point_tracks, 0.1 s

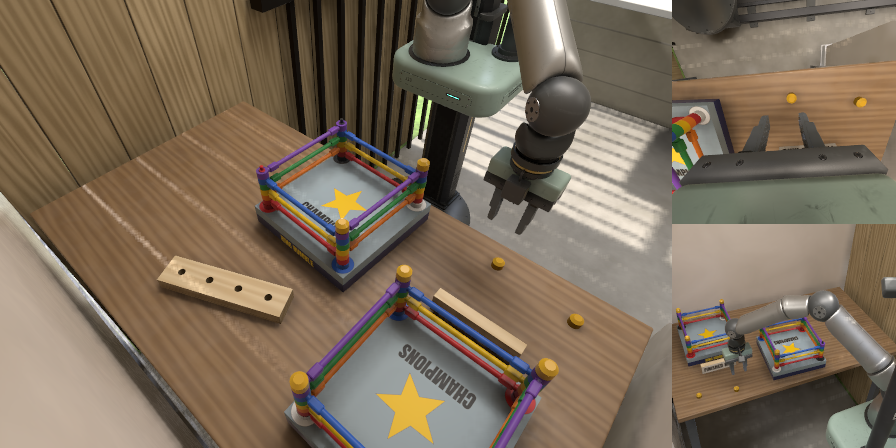R 300 -9 712, 2 66 75, 74 50 -46, 42. Base. Camera 654, -2 -67 -74
0: (529.9, 165.2, 0.622)
1: (490.5, 209.5, 0.726)
2: (523.3, 226.8, 0.698)
base: (0.000, 0.000, 0.000)

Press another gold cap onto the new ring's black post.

0: (527.9, 193.5, 0.654)
1: (490.6, 232.5, 0.757)
2: (522.0, 249.8, 0.729)
